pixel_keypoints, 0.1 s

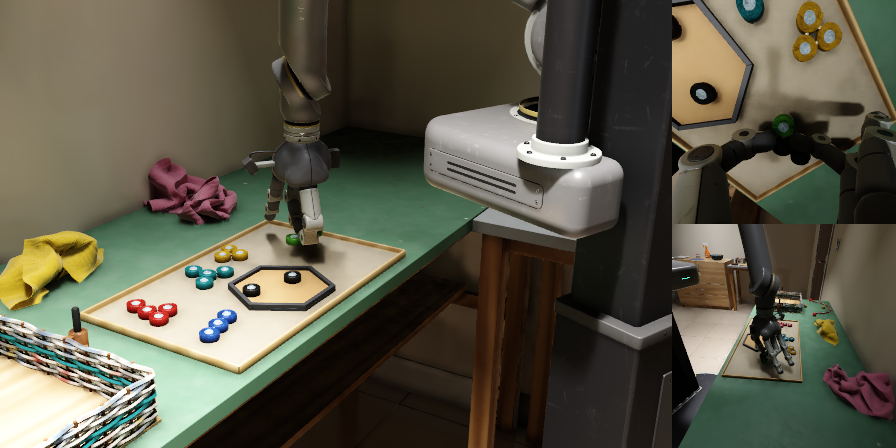R -59 20 1499, -1 93 38, -31 -36 88, 16, tips 0 -22 158, 30 111 168, 0 17 160, -30 111 168. Camera 589, 0 -94 -35

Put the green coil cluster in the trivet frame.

R465416492467518497464511488t500502499i500506495m500497499r500506495
